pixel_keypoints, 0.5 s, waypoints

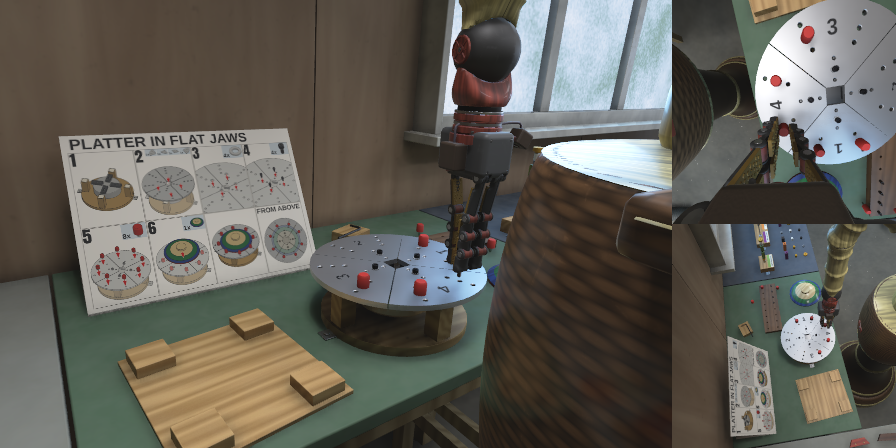R 183 44 663, -3 95 31, -44 -29 85, 16. Camera 1202, 3 -95 -32

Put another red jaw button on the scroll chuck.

R633424502631549505616538500
